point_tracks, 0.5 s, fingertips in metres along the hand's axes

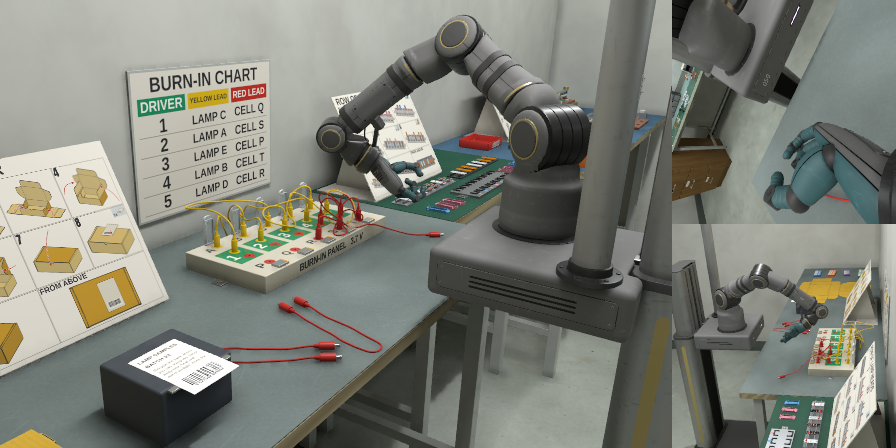R 186 -88 1362, 92 0 40, 14 93 -33, 12, tips 14 22 90, 14 57 92, 5 37 62. Base. Camera 499, 2 -95 -32
0: (372.7, 179.1, 1.313)
1: (422.2, 174.0, 1.367)
2: (425.1, 187.7, 1.357)
3 thumb: (0.014, 0.022, 0.090)
4 index: (0.014, 0.057, 0.092)
5 middle: (0.005, 0.037, 0.062)
base: (0.000, 0.000, 0.000)

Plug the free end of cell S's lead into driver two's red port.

0: (375.3, 158.3, 1.345)
1: (420.9, 171.3, 1.405)
2: (423.3, 181.8, 1.384)
